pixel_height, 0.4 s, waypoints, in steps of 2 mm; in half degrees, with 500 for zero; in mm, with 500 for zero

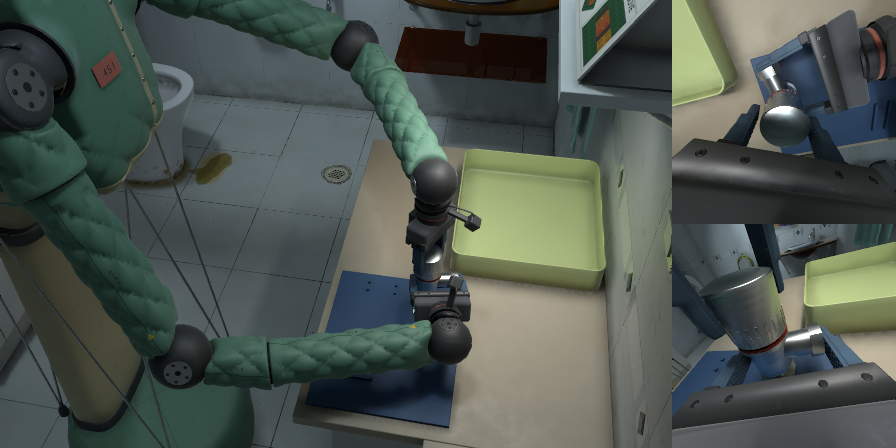R 175 1203 1096, 0 24 97, 100 1 0, 89. L 156 1135 1096, 1 100 0, -63 1 -78, 66. Camera 2050, -2 69 73, 100 3 0

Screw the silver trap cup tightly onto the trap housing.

R435279423500500500490 L428257457499395500500
